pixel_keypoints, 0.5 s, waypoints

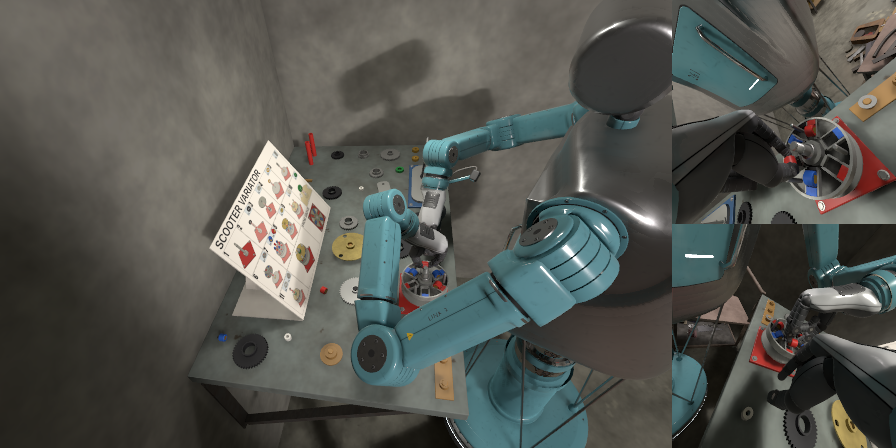R 255 42 907, 19 75 63, -51 62 -59, 10, tips 15 29 125, 15 65 126, 6 43 74. L 216 96 835, 7 62 78, -100 4 6, 3, tips 16 -34 124, 16 -59 125, 7 -45 62. Base. Camera 757, -12 -72 -69

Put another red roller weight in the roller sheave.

R595469500598516503593530498t500501500i500499500m500500500 L594516507584561505591560506t500499500i500502500m500500500 B500500500
